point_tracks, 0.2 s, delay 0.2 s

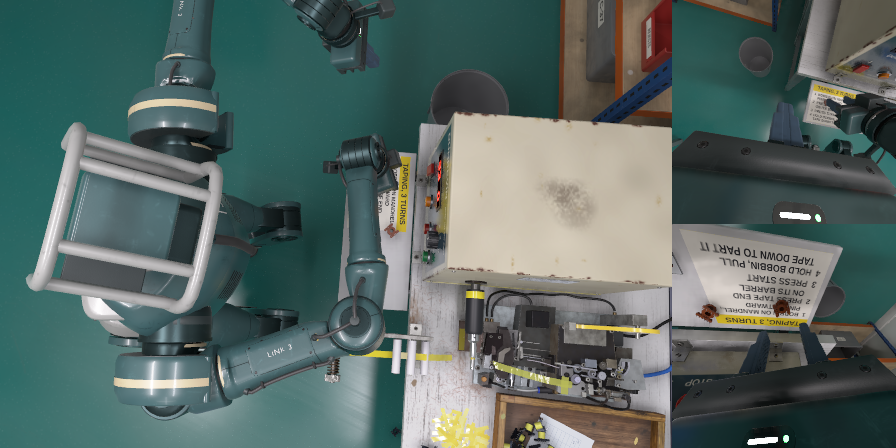R 111 -109 1242, 33 6 94, -28 -95 16, 42. L 68 -305 1106, 46 18 87, -7 98 -16, 0. Base. Camera 2012, 0 -16 -99
0: (372.7, 162.1, 1.129)
1: (392.3, 185.1, 1.237)
2: (383.6, 157.3, 1.247)
10: (342.6, 30.0, 1.001)
11: (370.9, 64.6, 1.105)
12: (371.5, 54.5, 1.108)
base: (0.000, 0.000, 0.000)

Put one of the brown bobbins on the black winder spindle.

0: (371.9, 165.6, 1.157)
1: (391.2, 187.6, 1.266)
2: (382.8, 160.3, 1.275)
10: (342.7, 30.1, 1.002)
11: (371.0, 64.8, 1.105)
12: (371.6, 54.6, 1.108)
